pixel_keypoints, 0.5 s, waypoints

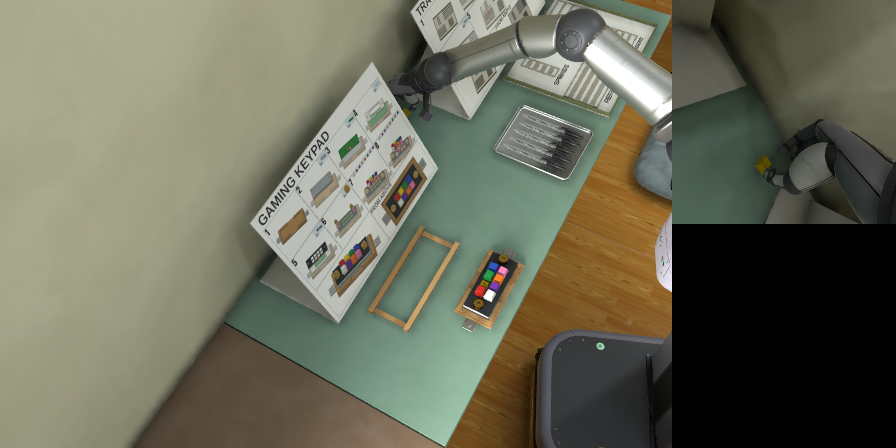R 156 -271 1657, 18 38 91, -87 -36 32, 12, tips 13 22 104, 13 57 105, 6 37 63, -9 34 55. Base. Camera 1312, -10 -52 -85

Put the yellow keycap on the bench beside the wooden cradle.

R563284509573330509563325508t500500500i500500500m500499499r500500499 B500500500
